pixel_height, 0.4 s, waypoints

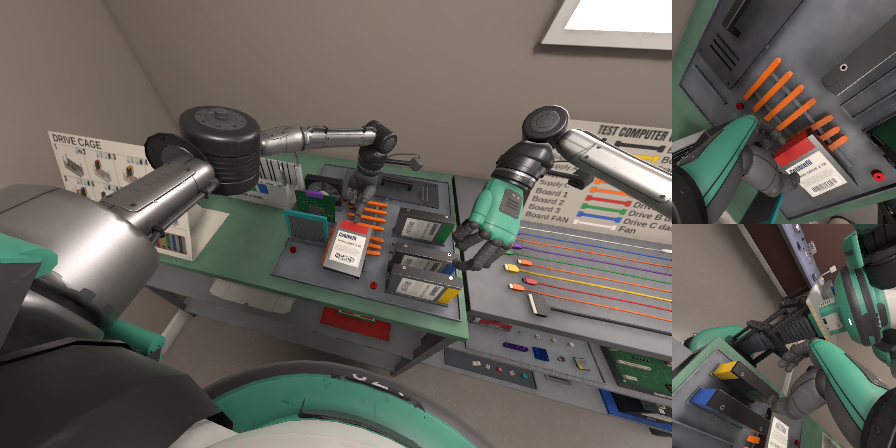R 236 362 236, -33 94 8, -25 -1 -97, 44, tips 15 17 124, 23 76 126, 7 77 126, -10 40 66, -21 39 60. L 55 473 416, -33 70 -63, -10 -70 -71, 31, tips 15 -15 125, 16 -79 126, 7 -43 74, -10 -40 66, -22 -39 60. Base. Head 17 49. Camera 563, -1 77 64, 100 1 0

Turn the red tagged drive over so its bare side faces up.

R460249202500500500501t500499500r500500500l500500500 L354225059499499500501t500500500i500500500m500500500r500500500l500500500 B500500500 E500499
